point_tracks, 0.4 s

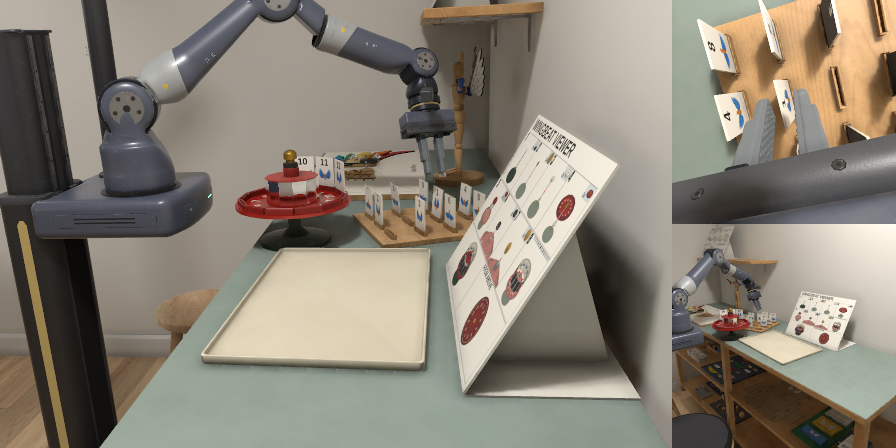R 209 -119 1350, 14 98 -12, -97 11 -22, 20. Base. Camera 398, -5 -96 -28
0: (424.7, 112.7, 1.364)
1: (442.1, 166.3, 1.354)
2: (424.8, 167.9, 1.345)
base: (0.000, 0.000, 0.000)

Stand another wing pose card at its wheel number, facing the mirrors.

0: (424.9, 118.9, 1.369)
1: (442.9, 172.1, 1.358)
2: (425.7, 173.9, 1.349)
